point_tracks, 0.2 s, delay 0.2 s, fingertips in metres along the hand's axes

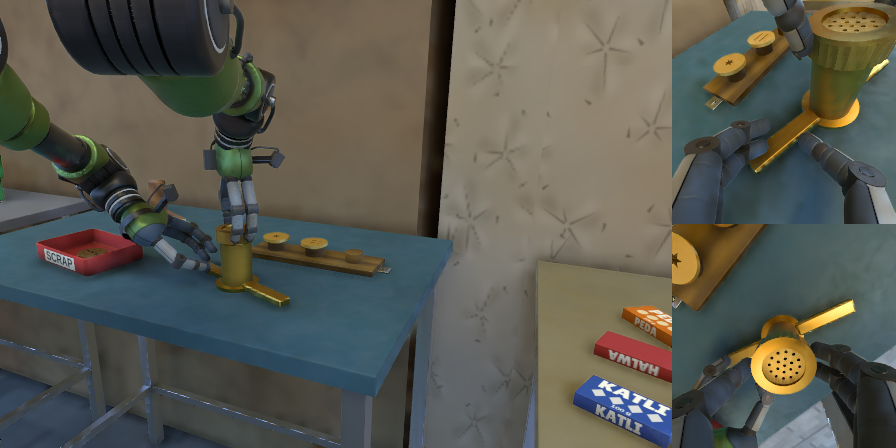R -168 7 790, -1 97 25, 47 23 -85, 55, tips 0 -37 144, 12 34 146, -12 35 146. L -240 61 854, 75 54 38, 11 47 -88, 29, tips 0 24 146, 12 -23 146, -12 -23 146. Base. Camera 328, 1 -96 -28
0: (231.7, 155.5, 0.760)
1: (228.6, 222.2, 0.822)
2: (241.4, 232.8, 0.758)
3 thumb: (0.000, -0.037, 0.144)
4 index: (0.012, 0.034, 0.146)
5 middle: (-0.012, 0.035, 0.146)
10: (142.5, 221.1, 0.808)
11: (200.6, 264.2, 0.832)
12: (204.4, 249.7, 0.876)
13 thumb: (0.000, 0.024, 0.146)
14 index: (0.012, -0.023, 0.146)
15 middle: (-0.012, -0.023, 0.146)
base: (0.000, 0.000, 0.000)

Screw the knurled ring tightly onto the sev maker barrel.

0: (231.2, 155.7, 0.758)
1: (223.9, 221.7, 0.822)
2: (246.0, 233.1, 0.759)
3 thumb: (0.000, -0.042, 0.145)
4 index: (0.012, 0.040, 0.146)
5 middle: (-0.012, 0.040, 0.147)
10: (143.5, 223.9, 0.811)
11: (200.7, 267.9, 0.833)
12: (204.6, 253.1, 0.878)
13 thumb: (0.000, 0.023, 0.145)
15 middle: (-0.012, -0.027, 0.149)
